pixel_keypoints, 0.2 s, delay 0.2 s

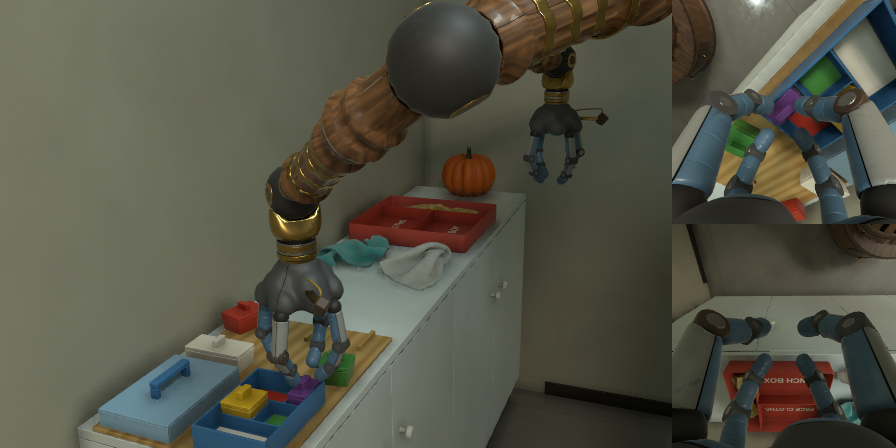R 544 -124 1850, 4 95 29, -94 13 -31, 51, tips 0 -35 179, 35 0 179, 0 35 179, -35 0 179. L -51 222 1151, 4 96 29, -43 28 -86, 42, tips 0 31 179, 30 0 179, 0 -31 179, -31 0 179. Base. Camera 1391, -4 -96 -29

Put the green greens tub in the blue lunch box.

R716354500727422501701427499t500500500i500500500m500501500r500500500 L475577525470695522486668526t500501500i500500500m500500500r500500500 B500500500
